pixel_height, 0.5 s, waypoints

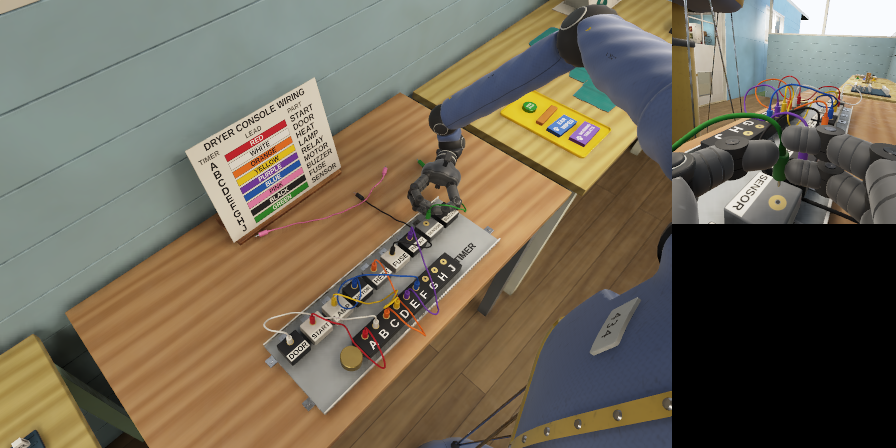R 235 941 748, -37 7 -93, -93 -3 37, 3, tips 0 -16 159, 15 7 159, -15 12 160. Base. Camera 1031, -1 80 60, 100 2 0

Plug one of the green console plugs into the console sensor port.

R428212083501500500497t500506497i500497498m500494497 B500500500
